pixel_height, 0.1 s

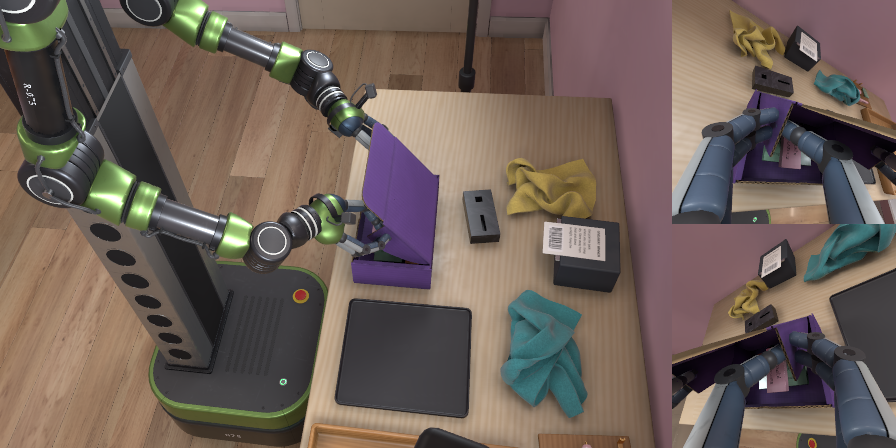R -3 1017 739, 82 56 14, -15 43 -89, 0, tips 0 -1 142, 12 13 145, -12 18 145. L 26 1017 930, 74 56 -38, -13 -43 -89, 0, tips 0 0 142, 12 -13 145, -12 -19 145. Base. Camera 1175, -7 80 60, 100 9 0

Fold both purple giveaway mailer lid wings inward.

R373237134501495480500t500516490i500483493m500484494 L383160134494505481500t500484490i500517493m500516493 B500500500
